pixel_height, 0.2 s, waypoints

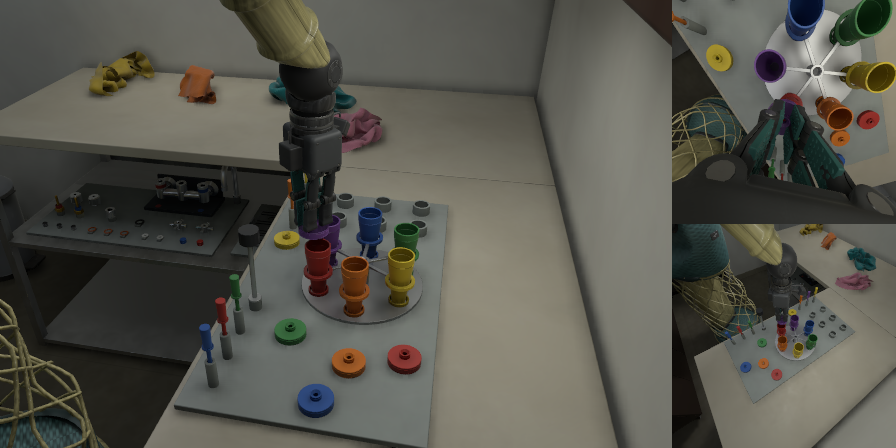R -37 470 786, -1 100 -1, 60 0 -80, 11. Camera 627, 0 53 85, 100 0 0

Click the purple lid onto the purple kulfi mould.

R327196155501500499489
